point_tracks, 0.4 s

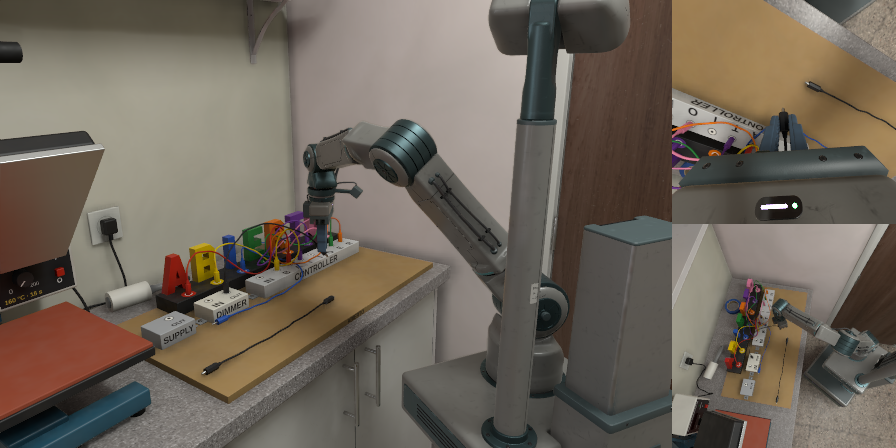R -35 55 1314, 0 96 30, -10 30 -95, 13. Base. Camera 568, -2 -96 -29
0: (320.8, 198.8, 1.278)
1: (322.1, 242.6, 1.330)
2: (320.5, 247.0, 1.298)
base: (0.000, 0.000, 0.000)

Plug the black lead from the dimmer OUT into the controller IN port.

0: (319.5, 192.8, 1.228)
1: (302.5, 234.5, 1.280)
2: (300.2, 237.0, 1.261)
